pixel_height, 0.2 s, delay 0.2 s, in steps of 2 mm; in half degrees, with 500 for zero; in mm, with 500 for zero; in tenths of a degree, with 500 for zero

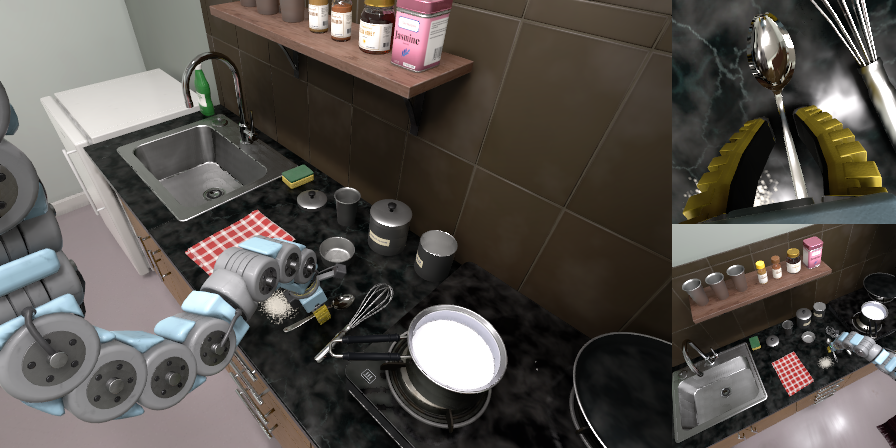R -24 772 533, 24 96 15, 53 0 -85, 22. Base. Camera 1633, 1 67 74, 100 -2 0

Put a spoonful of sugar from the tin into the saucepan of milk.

R317313429500505500499
